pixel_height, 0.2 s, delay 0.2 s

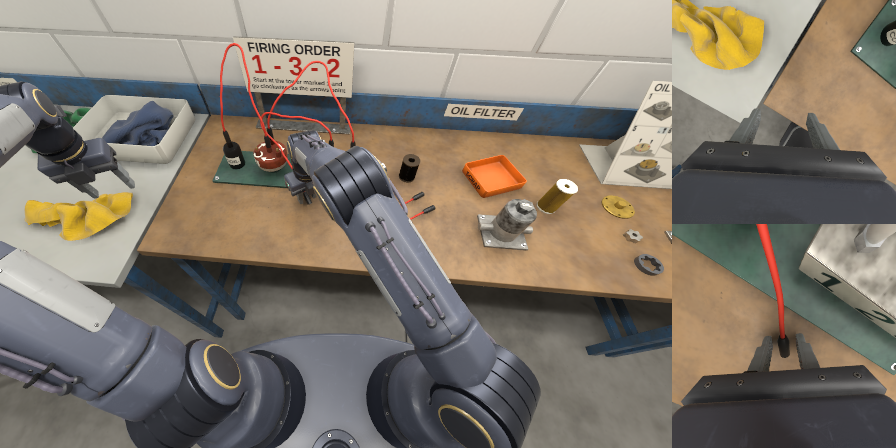R -89 679 550, -7 99 12, 86 0 52, 33. L -512 491 425, -6 99 14, 92 0 39, 66. Base. Head 0 56. Camera 700, 0 83 55, 100 0 0

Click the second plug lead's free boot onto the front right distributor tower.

R306196021500500500467 B500500500
